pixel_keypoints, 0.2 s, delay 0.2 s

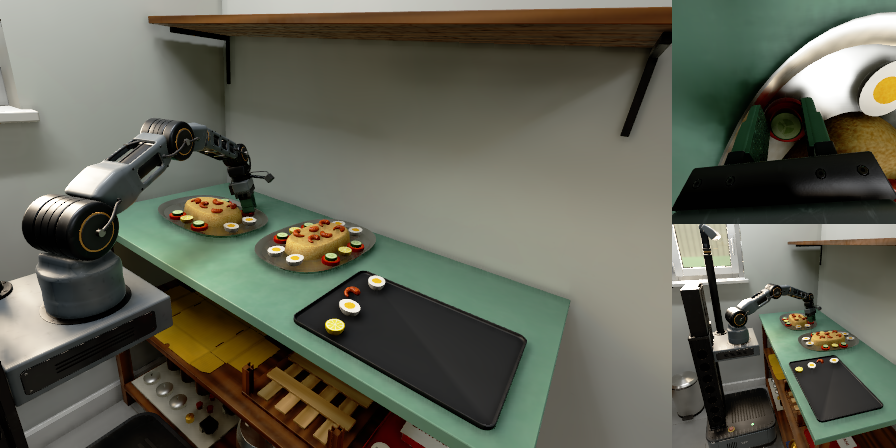R -308 -61 1315, 18 91 38, 5 37 -93, 36. Base. Camera 495, 8 -92 -38

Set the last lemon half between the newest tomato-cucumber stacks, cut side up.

R404421498415465502412474493 B500500500
